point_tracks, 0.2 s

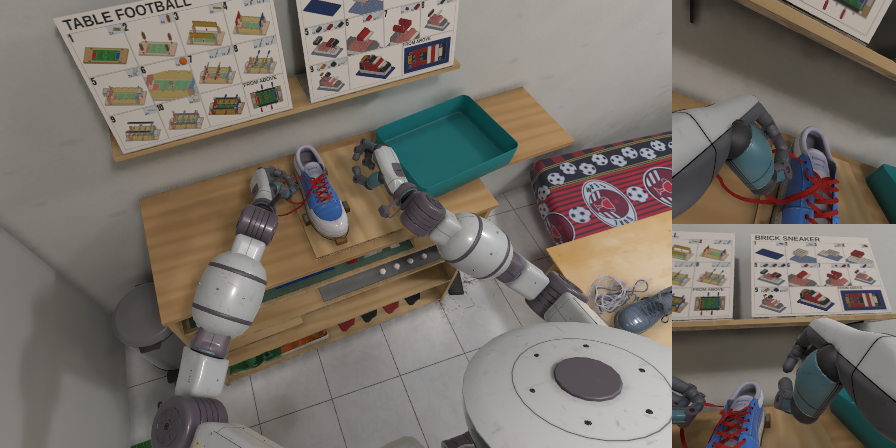R 49 -163 1139, -68 -12 72, 8 -99 -8, 1, tips 24 42 133, 27 74 135, 9 54 93. L -128 -123 1193, 57 -17 80, 70 62 -36, 0, tips 24 -49 133, 28 -64 136, 9 -56 79. Base. Camera 1826, 0 -54 -84
0: (387.5, 163.2, 1.052)
1: (352.9, 166.5, 1.140)
2: (353.6, 158.6, 1.138)
3: (0.024, 0.042, 0.133)
4: (0.027, 0.074, 0.135)
5: (0.009, 0.054, 0.093)
10: (259.4, 183.7, 1.097)
11: (292.0, 181.6, 1.189)
12: (287.4, 177.5, 1.197)
13: (0.024, -0.049, 0.133)
14: (0.028, -0.064, 0.136)
15: (0.009, -0.056, 0.079)
base: (0.000, 0.000, 0.000)

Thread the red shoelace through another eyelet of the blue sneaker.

0: (387.5, 163.2, 1.052)
1: (352.9, 166.6, 1.140)
2: (353.6, 158.6, 1.138)
3: (0.024, 0.043, 0.133)
10: (260.5, 183.3, 1.097)
11: (293.0, 181.3, 1.190)
12: (288.4, 177.2, 1.197)
13: (0.025, -0.059, 0.128)
14: (0.030, -0.054, 0.130)
